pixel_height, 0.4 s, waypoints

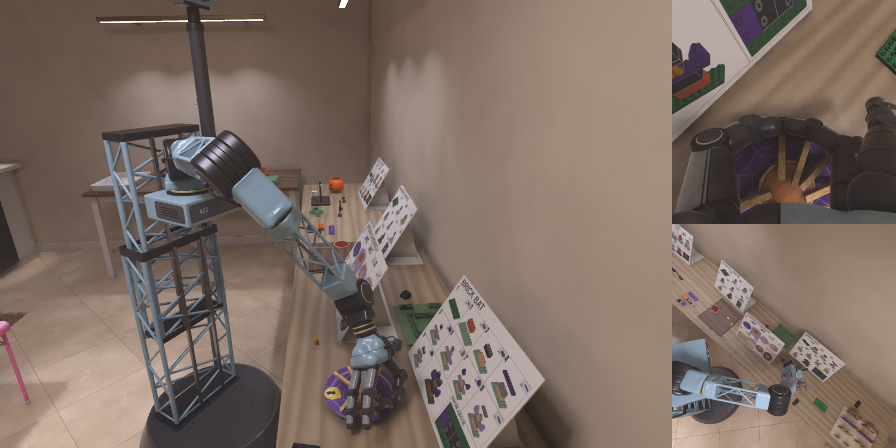R 120 761 771, 31 81 -50, -75 -12 -65, 2, tips 0 -16 158, 30 110 168, 0 9 160, -30 110 168. Base. Camera 792, -1 34 94, 100 2 0

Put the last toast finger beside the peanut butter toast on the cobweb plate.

R390403031500500500507t500496500i500506496m500505500r500506496 B500500500
